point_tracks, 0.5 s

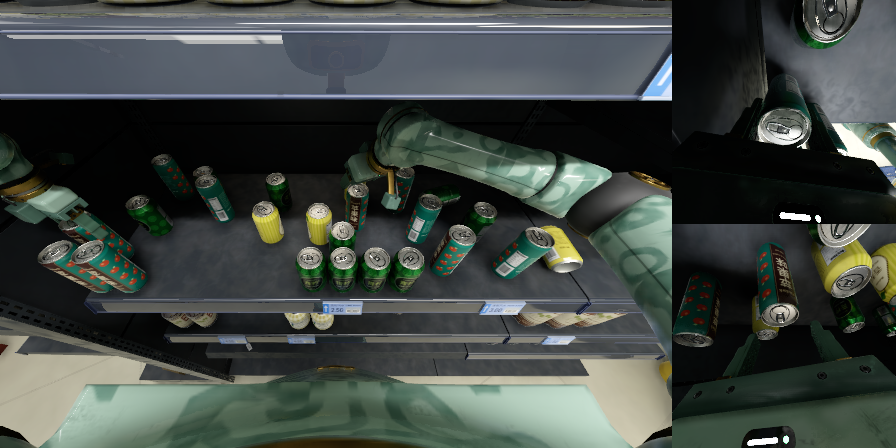R 56 -106 538, -25 13 96, -91 32 -27, 71. L -561 14 507, 0 64 77, 97 19 -16, 57. Base. Head 0 50. Camera 524, 0 -64 -77
0: (380.4, 158.6, 0.423)
1: (374.7, 173.8, 0.550)
2: (341.3, 183.8, 0.525)
10: (31.5, 189.3, 0.414)
11: (100.7, 232.6, 0.500)
12: (73.4, 226.1, 0.513)
base: (0.000, 0.000, 0.000)
head: (0.001, 0.873)

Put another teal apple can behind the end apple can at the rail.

0: (380.8, 158.6, 0.423)
1: (375.1, 173.7, 0.551)
2: (341.6, 183.7, 0.526)
10: (31.4, 189.8, 0.414)
11: (98.4, 232.8, 0.501)
12: (74.8, 226.8, 0.512)
head: (-0.002, 0.872)
